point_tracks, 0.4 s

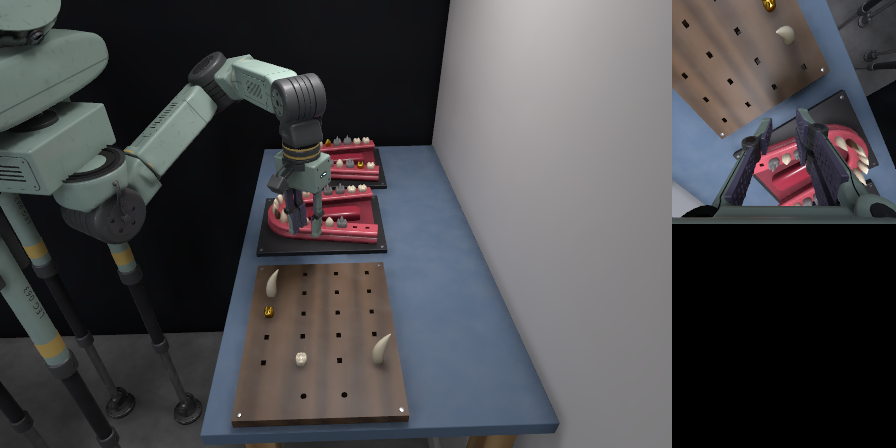R -55 1 832, 2 80 59, -85 -30 43, 30. Camera 584, -1 -80 -59
0: (302.1, 167.9, 0.761)
1: (316.9, 227.3, 0.822)
2: (295.4, 219.5, 0.843)

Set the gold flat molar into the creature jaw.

0: (270.0, 201.7, 0.677)
1: (291.2, 261.4, 0.746)
2: (262.8, 259.1, 0.751)
